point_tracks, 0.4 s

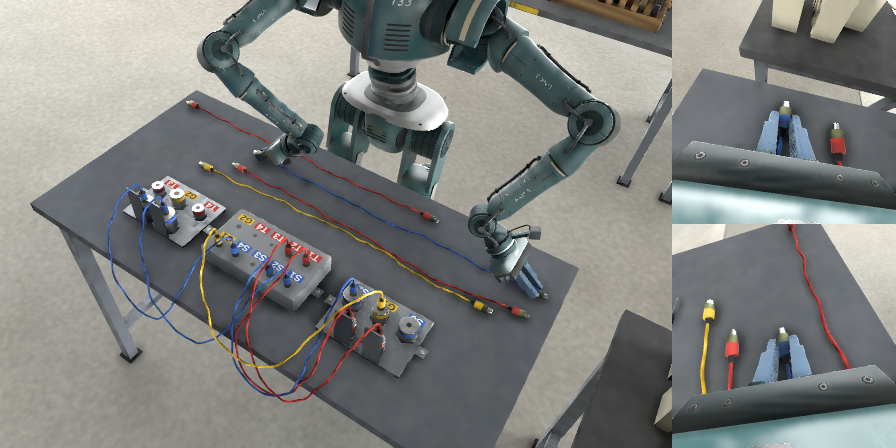R -206 -197 1584, -66 9 74, 55 -61 57, 16. L 457 150 1299, 62 75 20, -55 61 -57, 16. Base. Camera 1069, 3 -67 -74
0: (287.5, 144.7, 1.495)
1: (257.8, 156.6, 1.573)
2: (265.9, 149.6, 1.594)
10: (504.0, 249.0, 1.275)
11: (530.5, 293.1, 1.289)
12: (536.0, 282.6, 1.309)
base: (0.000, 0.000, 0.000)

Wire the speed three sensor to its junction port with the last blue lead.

0: (286.4, 141.3, 1.481)
1: (259.5, 152.9, 1.567)
2: (264.1, 149.1, 1.578)
10: (505.2, 245.8, 1.263)
11: (531.8, 287.7, 1.286)
12: (534.8, 281.6, 1.298)
